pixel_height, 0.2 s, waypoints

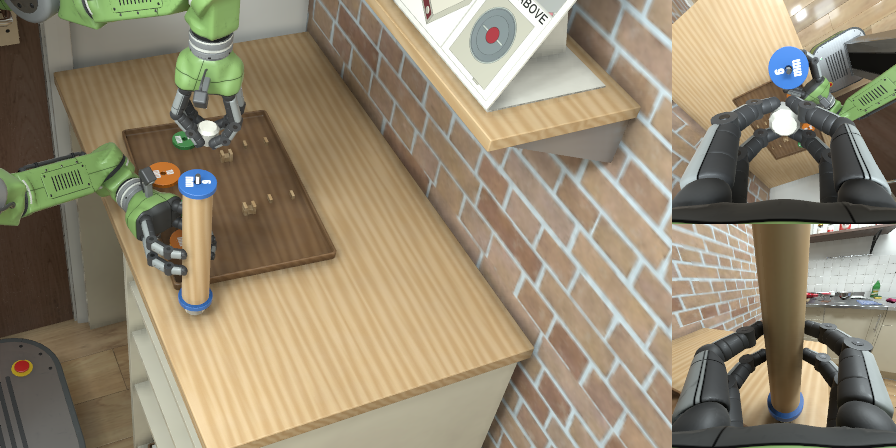R -90 1135 1040, 68 -3 -73, -74 0 -68, 38, tips 19 -27 146, 18 27 146, -18 27 146, -18 -27 146. L -78 918 1083, 0 100 1, -100 0 9, 4, tips 21 9 144, 18 -12 145, -18 -8 144, -18 10 145. Base. Camera 1272, 8 71 70, 99 -12 0

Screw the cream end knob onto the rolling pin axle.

R194254133500501501485t500527489i499463484m499464485r499536484 L203140353499500500496t497487493i500523488m500519489r500478489 B500500500
